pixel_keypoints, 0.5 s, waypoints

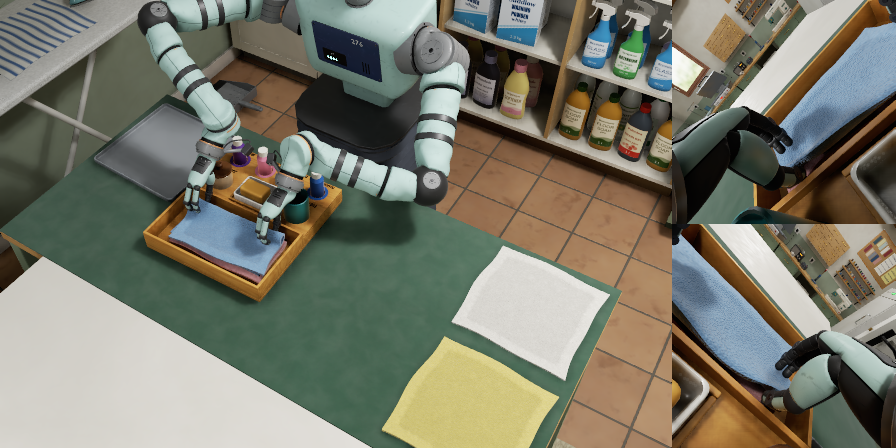R -313 -48 1779, -7 77 64, -50 52 -69, 28, tips 13 19 105, 18 60 105, 4 60 105. L -148 22 1712, -7 77 64, 50 -52 69, 28, tips 13 -19 104, 18 -60 105, 4 -60 105. Base. Camera 1333, -2 -67 -74

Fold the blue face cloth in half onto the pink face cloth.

R361397489370452489357469489t500499500i500500500m500500500 L432442489438496491424516488t500500500i500500500m500500500 B500500500
